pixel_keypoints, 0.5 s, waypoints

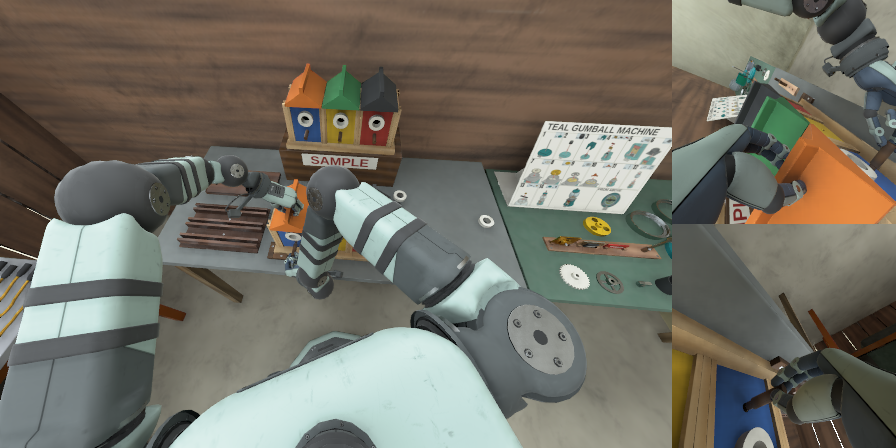R -132 99 747, -23 -71 67, -63 63 45, 4, tips 14 42 101, 20 56 106, 5 61 107, -9 34 55. L -137 -38 662, 3 36 93, -100 -7 6, 17, tips 12 -25 104, 19 -56 105, 6 -54 104, -8 -34 52. Base. Camera 1519, 0 -53 -85

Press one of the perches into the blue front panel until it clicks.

R464587508461538510459542504t500509495i499497500m500492498r500500500 L443454514449483510456483512t501495499i501503500m500500501r500500501 B500500500
